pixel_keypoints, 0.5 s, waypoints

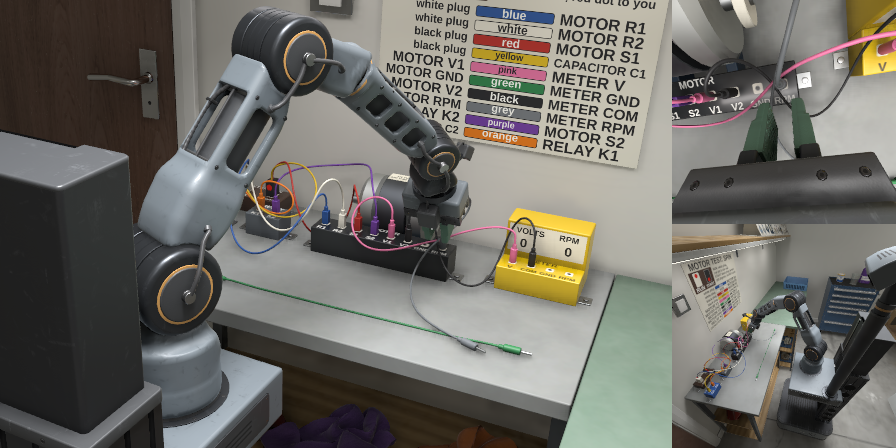R 174 8 1432, 16 64 75, 91 20 -36, 18. Base. Camera 1492, 3 -91 -41

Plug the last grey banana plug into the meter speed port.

R605376470587479442611482448 B500500500
